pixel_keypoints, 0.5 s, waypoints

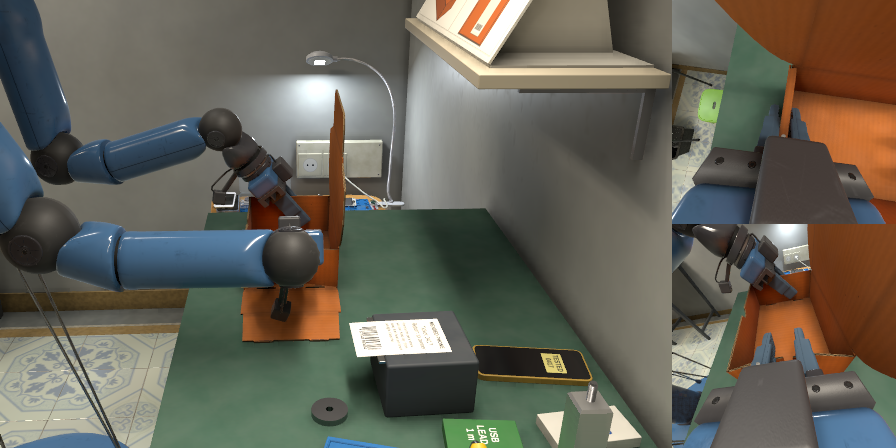R -74 29 1120, -7 -7 100, 100 -3 7, 30. L -66 -15 1317, 61 67 42, 6 49 -87, 16. Base. Camera 542, 1 -92 -40

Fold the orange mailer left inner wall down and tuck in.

R455541502437530501470528502 L425444508465515511465502507 B500500500
